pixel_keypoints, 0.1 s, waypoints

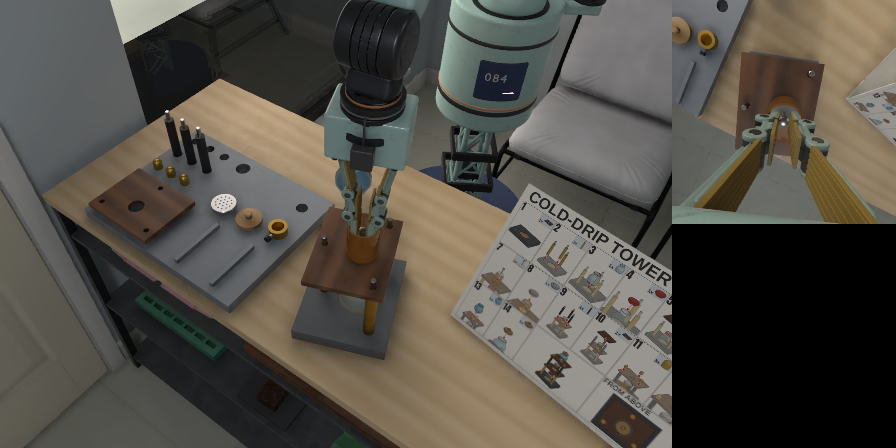R 47 -3 959, -1 67 74, 97 20 -16, 15. Base. Camera 1774, 1 -67 -74

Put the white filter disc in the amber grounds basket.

R531416500516492500538499499 B500500500
